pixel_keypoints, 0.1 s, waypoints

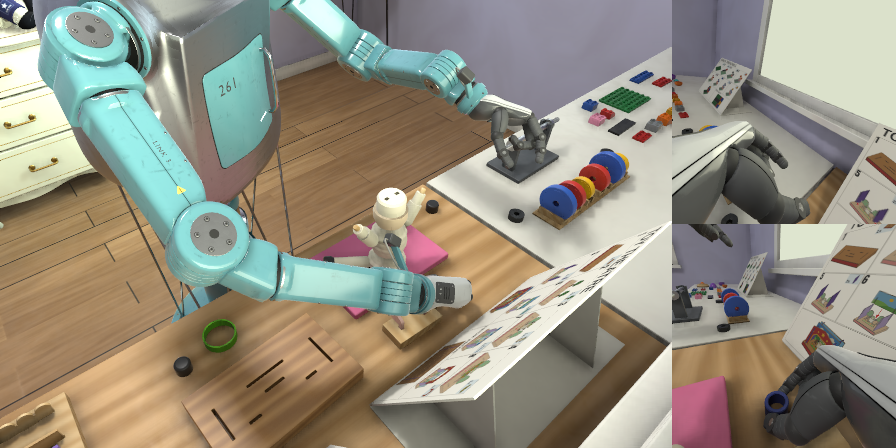R 205 125 891, 10 16 98, 99 7 -11, 13, tips 15 27 124, 16 67 125, 6 44 68. L 347 -121 864, 18 96 -19, -98 16 -14, 28, tips 15 -17 125, 15 -76 125, 6 -43 75. Base. Camera 1460, -2 -73 -68

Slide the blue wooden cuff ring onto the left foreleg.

R616591495601592495611595496t501514496i502486496m500500497 L669313500672404500698399500t501500500i500500500m500500500 B500500500
